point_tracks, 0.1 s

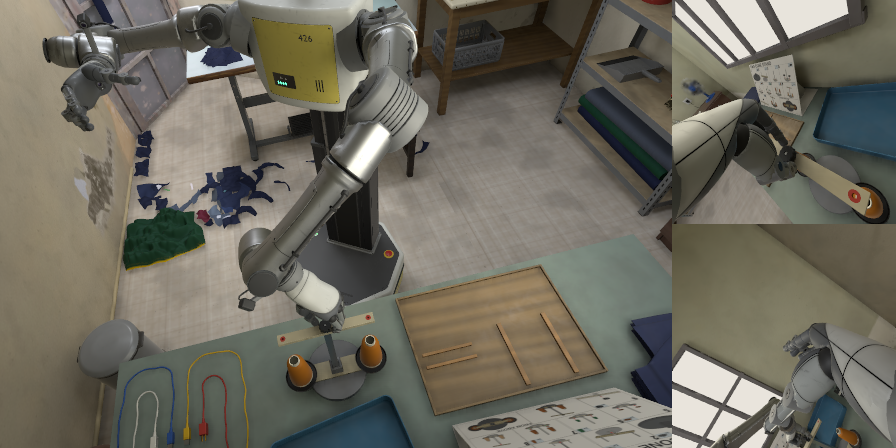R -431 -243 753, 81 36 -47, -56 71 -42, 104, tips 9 -10 133, 25 112 135, 7 113 135, -11 113 131. L -24 215 852, 10 61 79, -93 -24 30, 16, tips 15 -27 134, 16 -73 136, 7 -47 80, -11 -43 71. Base. Camera 1104, -9 -61 -79
0: (73.4, 81.5, 0.809)
1: (131.0, 75.5, 0.779)
2: (78.0, 113.5, 0.727)
3: (0.009, -0.010, 0.133)
4: (0.025, 0.112, 0.135)
5: (0.007, 0.113, 0.135)
6: (-0.011, 0.113, 0.131)
10: (316.1, 298.1, 0.757)
11: (315.8, 321.5, 0.857)
12: (331.5, 326.8, 0.846)
13: (0.015, -0.027, 0.134)
14: (0.016, -0.073, 0.136)
15: (0.007, -0.047, 0.080)
16: (-0.011, -0.043, 0.071)
base: (0.000, 0.000, 0.000)

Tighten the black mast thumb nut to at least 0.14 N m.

0: (73.4, 81.4, 0.809)
1: (131.0, 75.5, 0.779)
2: (78.0, 113.3, 0.727)
10: (315.9, 297.9, 0.757)
11: (319.3, 322.4, 0.855)
12: (327.9, 325.5, 0.848)
13: (0.016, -0.036, 0.134)
14: (0.017, -0.067, 0.136)
15: (0.007, -0.047, 0.081)
16: (-0.011, -0.044, 0.071)
